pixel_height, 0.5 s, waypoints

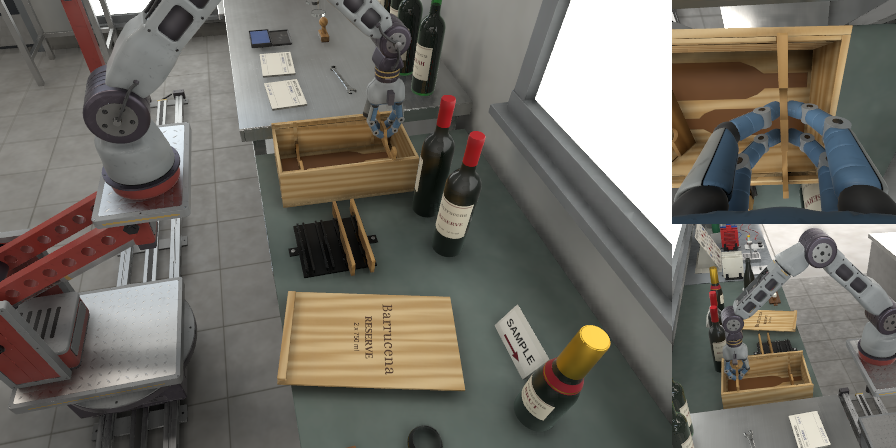R 128 712 1016, 2 100 1, 98 -2 19, 1, tips 18 -8 145, 18 9 146, -18 8 146, -18 -9 146. Base. Camera 835, 0 73 68, 100 -1 0

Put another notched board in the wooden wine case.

R381138090500500500499t500532477i500455464m500457464r500545464 B500500500
